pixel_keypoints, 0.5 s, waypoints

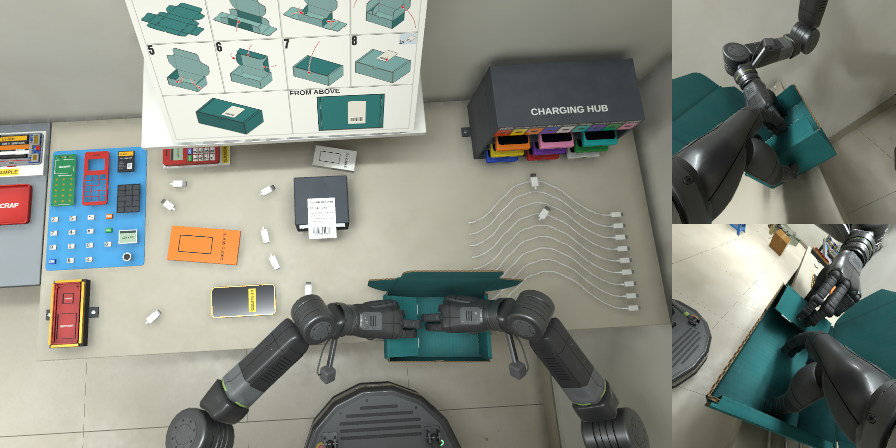R 252 219 1126, -1 21 98, -100 -3 0, 78, tips 15 0 124, 24 93 125, 6 94 125, -10 40 66, -21 39 59. L 123 224 1088, 34 21 92, -94 7 33, 56, tips 15 -17 124, 24 -87 125, 7 -89 126, -10 -40 66, -21 -39 60. Base. Camera 1984, 0 -22 -98

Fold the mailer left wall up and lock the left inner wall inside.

R623645511634648508588646511t501499500i500501500m499510502r500500500l500500500 L563651505545653499570654522t500493499i500505500m499505499r500500498l500500499 B500500500
